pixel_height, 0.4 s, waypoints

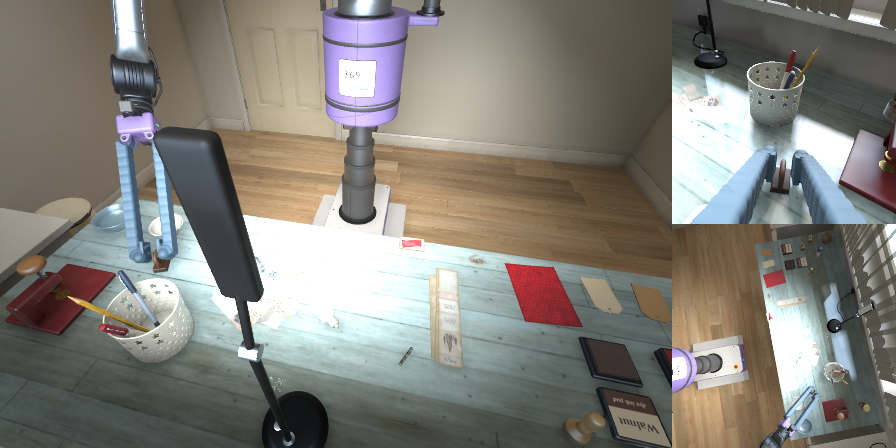R -410 507 472, 16 66 -74, -98 0 -21, 23. Camera 556, -1 68 74, 100 1 0

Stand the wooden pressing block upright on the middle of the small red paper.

R152248053500500500477
